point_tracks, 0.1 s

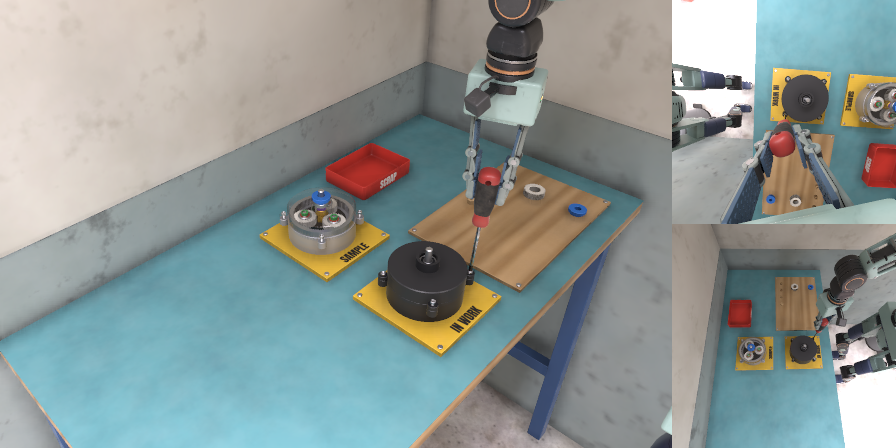R 228 -57 885, 0 80 60, -91 -25 33, 32. Base. Camera 1583, -1 -80 -60
0: (500.2, 112.4, 0.813)
1: (504.1, 189.2, 0.876)
2: (469.8, 181.3, 0.894)
base: (0.000, 0.000, 0.000)

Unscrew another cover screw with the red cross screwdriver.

0: (499.2, 113.4, 0.815)
1: (493.0, 185.4, 0.888)
2: (479.7, 185.8, 0.887)
